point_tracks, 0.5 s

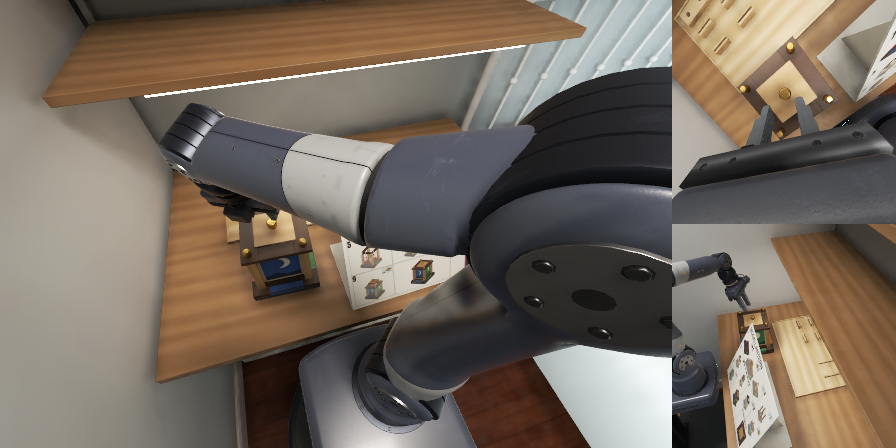R -139 -22 526, 4 29 96, 99 13 -8, 34. Base. Camera 655, 0 -60 -80
0: (237.2, 184.1, 0.411)
1: (247.4, 209.4, 0.528)
2: (275.0, 213.1, 0.523)
base: (0.000, 0.000, 0.000)

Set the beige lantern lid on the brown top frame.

0: (203.3, 177.6, 0.323)
1: (224.6, 209.8, 0.440)
2: (257.4, 214.3, 0.436)
